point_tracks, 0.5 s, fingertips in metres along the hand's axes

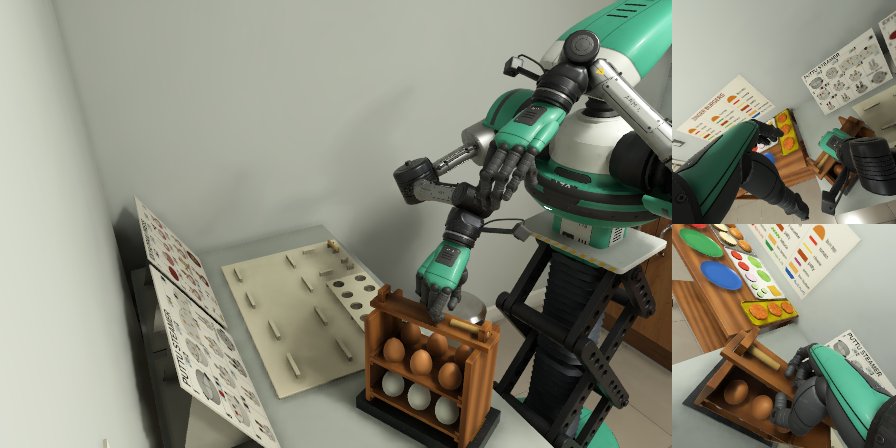R 203 172 939, 1 89 46, -62 36 -69, 13, tips 17 27 107, 18 67 108, 6 43 74, -10 40 66, -21 39 60. L 274 -56 800, 4 89 45, 84 -27 47, 96, tips 15 12 123, 21 -106 124, 4 -106 125, -13 -107 122, -28 -104 102. Base. Camera 829, -4 -89 -44
0: (450.0, 259.9, 0.884)
1: (447.8, 310.4, 0.950)
2: (439.5, 319.1, 0.927)
3 thumb: (0.017, 0.027, 0.107)
4 index: (0.018, 0.067, 0.108)
5 middle: (0.006, 0.043, 0.074)
6 ring: (-0.010, 0.040, 0.066)
7 little: (-0.021, 0.039, 0.060)
10: (515.8, 113.5, 0.746)
11: (531.1, 179.6, 0.827)
12: (481.4, 197.3, 0.773)
13 thumb: (0.015, 0.012, 0.123)
14 index: (0.021, -0.106, 0.124)
15 middle: (0.004, -0.106, 0.125)
16 ring: (-0.013, -0.107, 0.122)
17 little: (-0.028, -0.104, 0.102)
base: (0.000, 0.000, 0.000)

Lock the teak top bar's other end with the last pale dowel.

0: (462.0, 263.4, 0.872)
1: (459.0, 314.1, 0.939)
2: (450.8, 323.1, 0.916)
3 thumb: (0.017, 0.028, 0.107)
4 index: (0.018, 0.066, 0.108)
5 middle: (0.006, 0.044, 0.074)
6 ring: (-0.010, 0.041, 0.065)
10: (516.3, 113.8, 0.746)
11: (531.5, 180.0, 0.826)
12: (481.8, 197.7, 0.772)
